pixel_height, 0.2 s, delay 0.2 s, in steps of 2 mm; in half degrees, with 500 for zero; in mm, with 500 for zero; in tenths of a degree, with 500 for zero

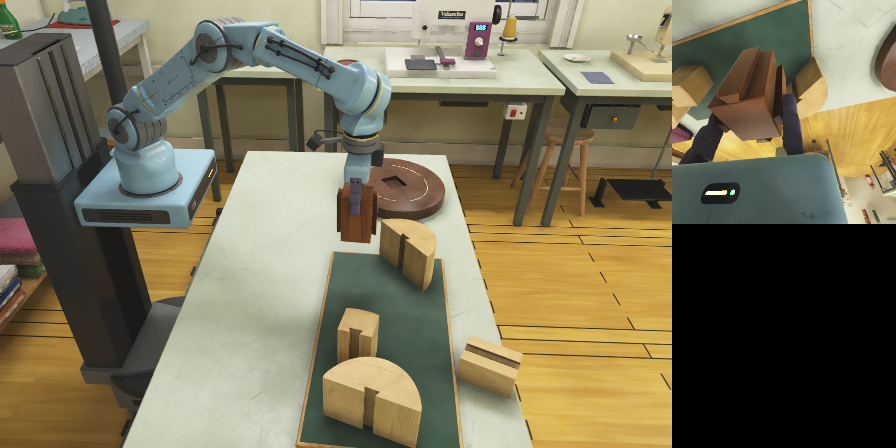R 46 498 844, 0 100 -1, 14 1 99, 65. Base. Camera 1558, 0 57 82, 100 0 0

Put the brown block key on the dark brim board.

R377160532500534500491 B500500500
